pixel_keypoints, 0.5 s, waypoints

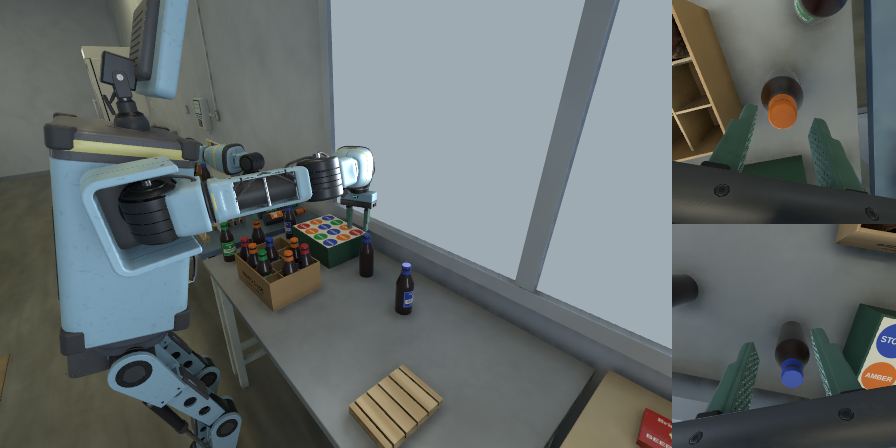R 73 7 1061, -1 94 33, -88 -16 44, 47. L -326 -40 1264, -6 92 40, -22 -40 89, 47. Base. Camera 1444, -3 -91 -42

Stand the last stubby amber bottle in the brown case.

R522450500 L418454513419491512419500513 B500500500
